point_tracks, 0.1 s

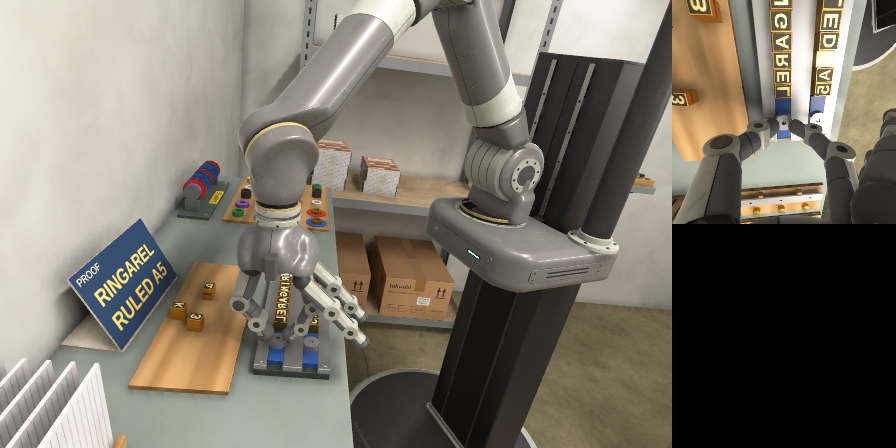R -88 157 646, -6 92 39, 100 6 -1, 12, tips 0 -19 176, 30 124 157, 0 16 178, -30 124 157. Base. Camera 463, 13 -91 -39
0: (277.2, 256.5, 0.599)
1: (266.7, 325.9, 0.646)
2: (287.4, 327.3, 0.646)
3: (0.000, -0.019, 0.176)
4: (0.030, 0.124, 0.157)
5: (0.000, 0.016, 0.178)
6: (-0.030, 0.124, 0.157)
base: (0.000, 0.000, 0.000)

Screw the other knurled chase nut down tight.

0: (277.6, 259.7, 0.599)
1: (266.7, 329.7, 0.645)
2: (288.1, 328.0, 0.651)
3: (0.000, -0.020, 0.176)
4: (0.030, 0.125, 0.157)
6: (-0.030, 0.125, 0.157)
